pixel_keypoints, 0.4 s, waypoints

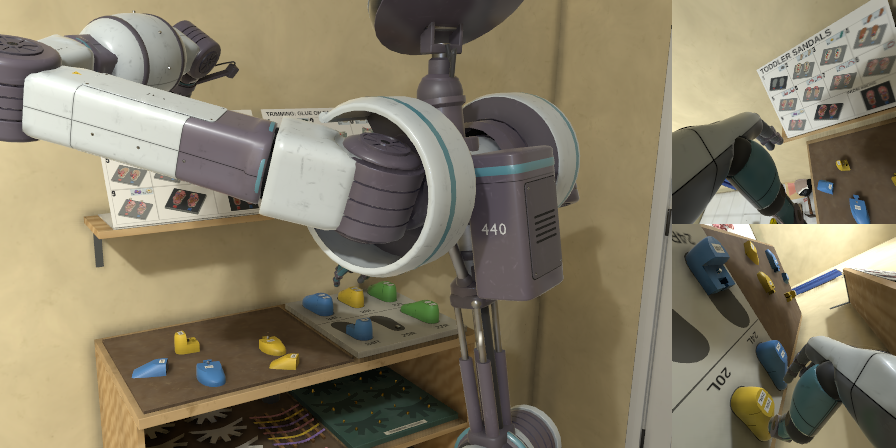R 40 170 1944, -26 71 66, -89 8 -44, 38, tips 21 17 153, 21 97 154, 9 54 87. L -347 -133 1353, 0 98 22, 77 14 -63, 119, tips 22 14 152, 30 -130 154, 6 -130 154. Camera 688, 0 -98 -22

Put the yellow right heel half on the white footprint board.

R470546451482594445458593457t501491500i500509500m500500506 L332319500
